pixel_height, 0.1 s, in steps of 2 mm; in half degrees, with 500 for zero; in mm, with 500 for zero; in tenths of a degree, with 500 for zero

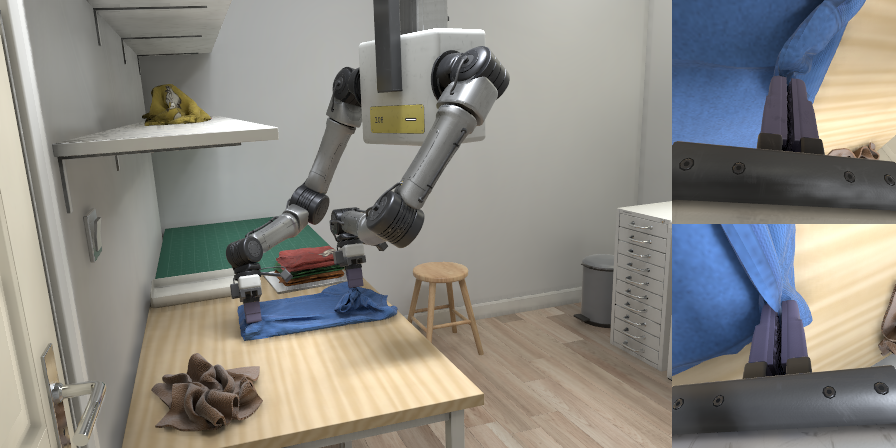R -245 529 1329, 12 90 -43, 22 -44 -87, 3. L 23 491 1448, 8 94 -32, 24 -33 -91, 2. Base. Camera 576, -1 22 98, 100 6 0

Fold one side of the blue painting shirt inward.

R253319019493500498498 L353286033496501499499 B500500500
